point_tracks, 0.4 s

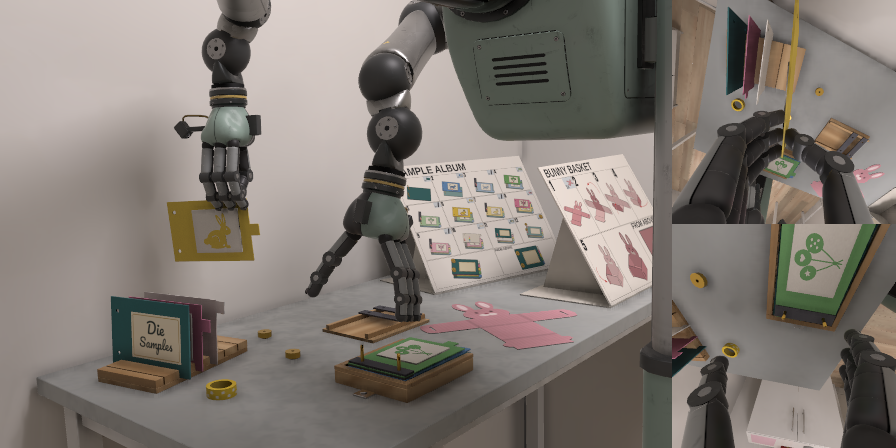R 34 102 1023, -20 98 -1, 86 17 -48, 126, tips 0 -75 145, 23 75 146, 0 74 147, -23 74 146. L -165 -39 1181, 4 100 6, 38 -7 92, 0, tips 0 8 144, 23 -6 146, 0 -6 146, -23 -6 146. Base. Camera 376, -4 -99 -14
0: (377.0, 212.0, 1.024)
1: (314.7, 285.3, 1.058)
2: (407.1, 308.7, 0.988)
3: (0.000, -0.075, 0.145)
4: (0.023, 0.075, 0.146)
5: (0.000, 0.074, 0.147)
6: (-0.023, 0.074, 0.146)
10: (228.6, 123.2, 1.173)
11: (235.1, 198.3, 1.190)
12: (228.7, 198.8, 1.172)
13: (0.000, 0.008, 0.144)
14: (0.023, -0.006, 0.146)
15: (0.000, -0.006, 0.146)
16: (-0.023, -0.006, 0.146)
base: (0.000, 0.000, 0.000)

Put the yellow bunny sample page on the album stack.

0: (367.0, 186.4, 1.027)
1: (288.6, 248.5, 1.037)
2: (385.3, 285.9, 1.009)
4: (0.023, 0.074, 0.146)
10: (223.0, 124.0, 1.147)
11: (244.2, 197.8, 1.171)
12: (244.6, 198.4, 1.151)
13: (0.000, -0.005, 0.137)
14: (0.023, 0.002, 0.142)
15: (0.000, 0.001, 0.143)
16: (-0.023, 0.001, 0.143)
